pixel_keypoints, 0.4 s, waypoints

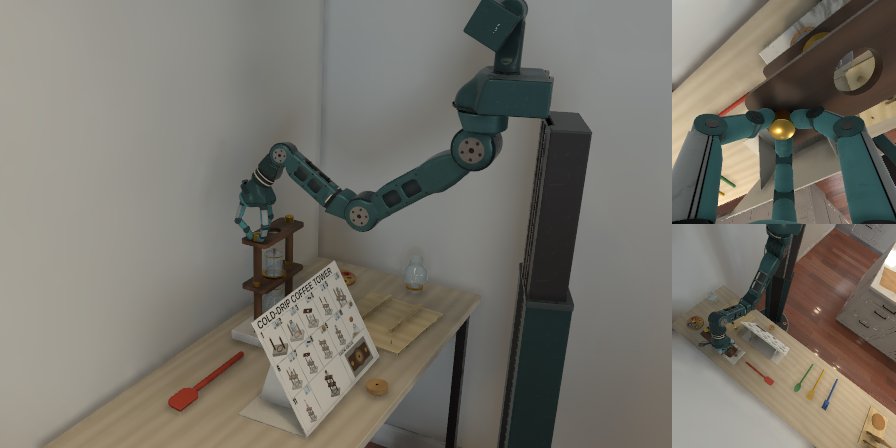R -214 31 2076, -2 94 34, 100 4 -4, 18, tips 0 -19 150, 14 8 150, -14 8 150. Base. Camera 1094, 3 -94 -35

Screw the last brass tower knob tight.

R420452500413516495429512505t500499500i502500500m498500500 B500500500
